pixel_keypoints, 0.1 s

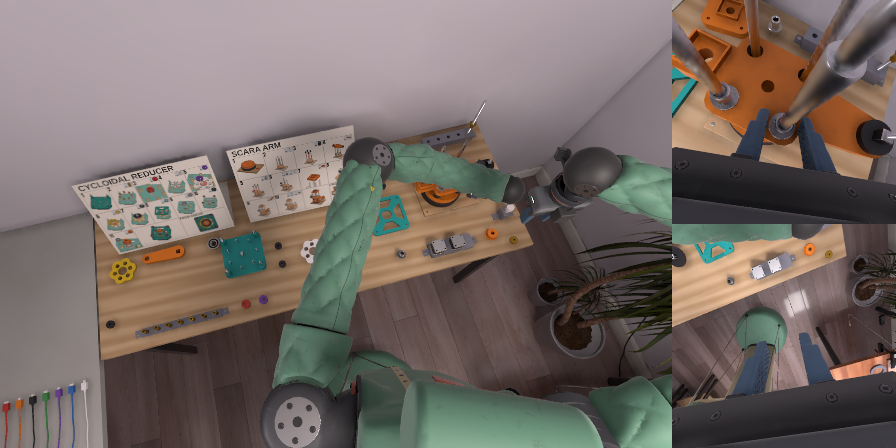R 451 -17 868, 0 36 93, 99 -12 4, 35. L 442 -151 1317, -32 -24 92, 86 -47 18, 35. Base. Camera 1329, 0 -35 -94

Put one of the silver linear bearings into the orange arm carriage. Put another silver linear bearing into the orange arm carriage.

R725454500 L654442487636429488623440488 B500500500
